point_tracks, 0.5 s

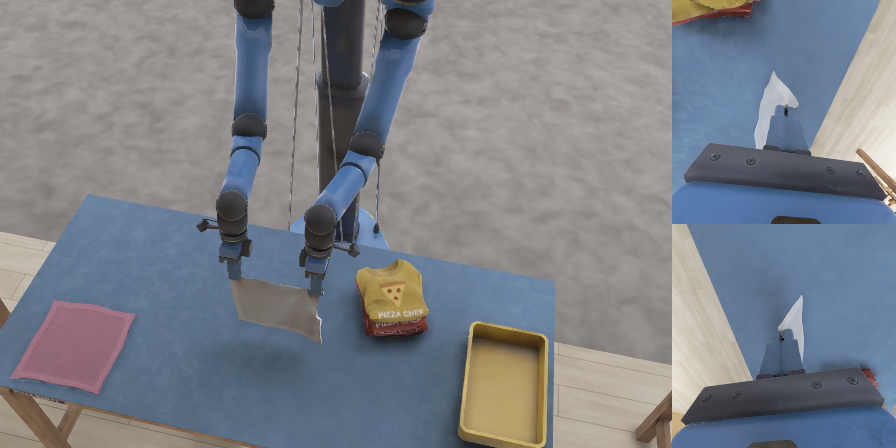R -268 132 1731, -6 79 60, 18 -59 79, 4. L -50 168 1691, -6 80 59, -17 57 -80, 3. Base. Camera 1691, 1 -64 -77
0: (232.4, 237.4, 1.659)
1: (232.5, 275.7, 1.722)
2: (235.3, 269.8, 1.741)
10: (317.8, 251.9, 1.621)
11: (314.9, 290.9, 1.682)
12: (316.6, 285.0, 1.701)
base: (0.000, 0.000, 0.000)

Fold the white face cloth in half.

0: (233.6, 237.8, 1.658)
1: (233.6, 276.0, 1.722)
2: (236.2, 270.4, 1.740)
10: (319.1, 252.4, 1.620)
11: (316.0, 291.1, 1.683)
12: (317.5, 285.9, 1.699)
base: (-0.001, -0.007, 0.000)
